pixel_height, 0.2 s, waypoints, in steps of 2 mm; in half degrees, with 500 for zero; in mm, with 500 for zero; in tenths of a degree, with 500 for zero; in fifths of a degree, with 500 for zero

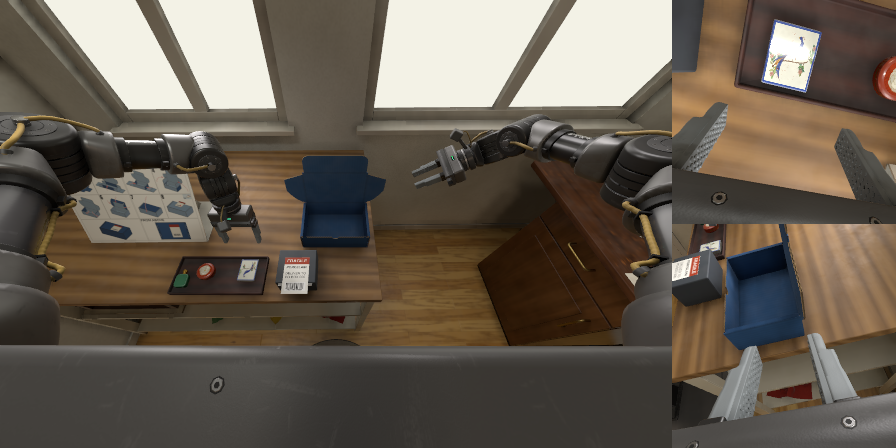R 256 501 509, -82 57 1, 1 0 100, 41. L -295 609 356, 0 98 -21, -100 0 0, 93. Base. Head 0 56. Camera 1520, 0 83 56, 100 0 0

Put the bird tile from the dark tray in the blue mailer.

R417178509 L242248445500500500495 B500500500
